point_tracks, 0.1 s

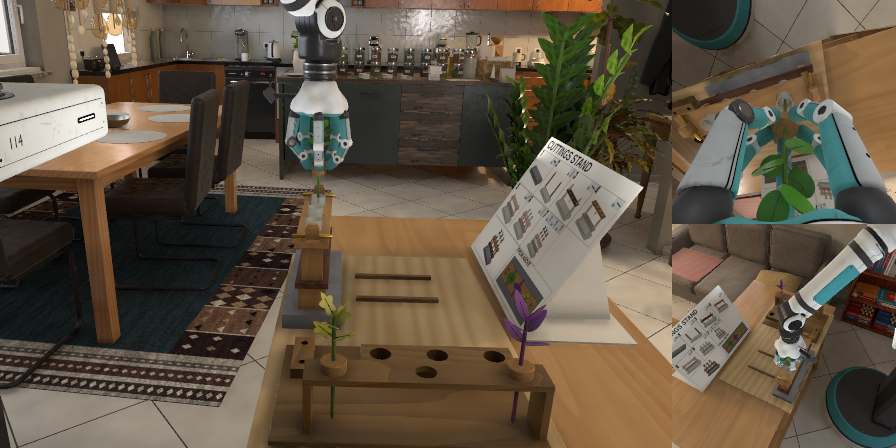R -32 -116 1067, -2 95 32, 95 -8 29, 26, tips 0 -20 146, 21 -7 146, 13 18 146, -12 17 145, -19 -5 146. Base. Camera 475, 2 -95 -32
0: (318.7, 95.3, 1.028)
1: (306.1, 161.4, 1.060)
2: (329.7, 160.3, 1.073)
3: (0.000, -0.020, 0.146)
4: (0.021, -0.007, 0.146)
5: (0.013, 0.018, 0.146)
6: (-0.012, 0.017, 0.145)
7: (-0.019, -0.005, 0.146)
base: (0.000, 0.000, 0.000)

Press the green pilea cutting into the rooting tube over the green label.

0: (319.0, 110.5, 1.037)
1: (310.5, 175.4, 1.071)
2: (326.2, 174.5, 1.080)
3: (0.001, -0.005, 0.138)
4: (0.002, 0.003, 0.134)
5: (0.000, -0.003, 0.132)
6: (0.000, 0.003, 0.135)
7: (-0.002, 0.000, 0.136)
